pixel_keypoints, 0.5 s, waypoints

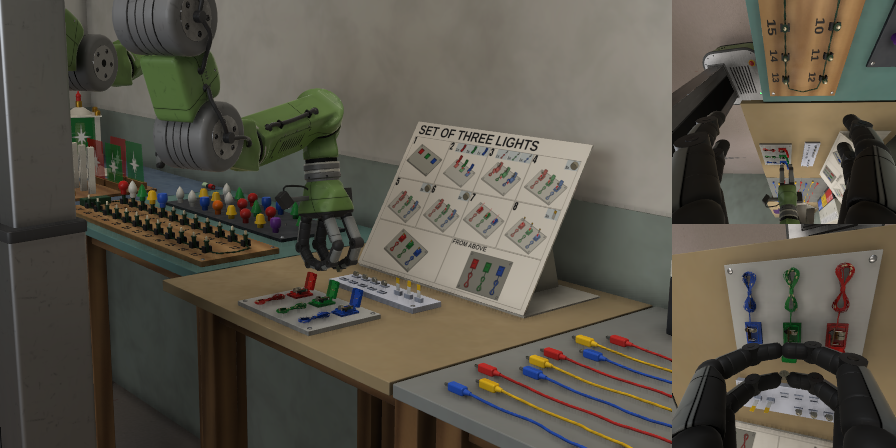R -9 77 1646, 8 100 2, -60 3 80, 0, tips 18 -8 130, 18 5 130, -18 11 131, -18 -11 131. L -264 -131 1946, 21 97 -10, 82 -12 56, 126, tips 18 74 147, 18 -74 147, -18 -74 147, -18 74 147. Base. Camera 489, 0 -98 -21

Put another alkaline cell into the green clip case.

R474485498480595494473595494t500501500i500498499m500496498r500504498 L352309500 B500500500
